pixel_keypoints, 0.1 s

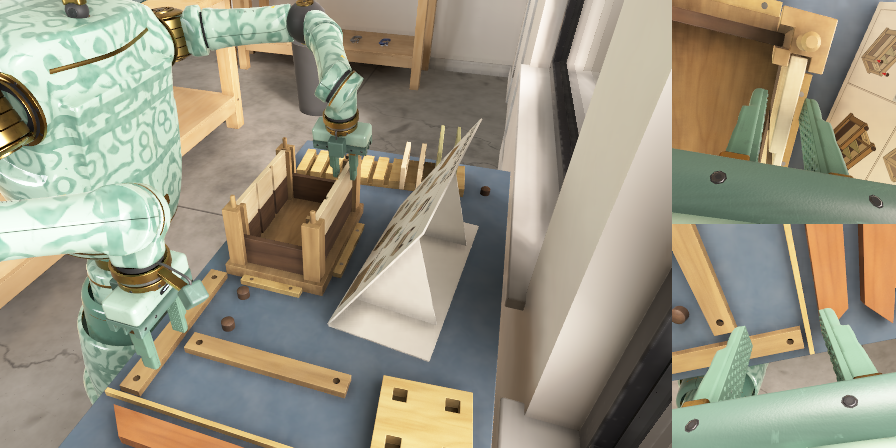R -234 161 663, -1 80 59, -31 56 -77, 56. L 19 -111 1034, 7 67 74, 95 19 -25, 27. Base. Camera 682, 0 -80 -60

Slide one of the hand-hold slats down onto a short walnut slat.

R310576500 L506336486
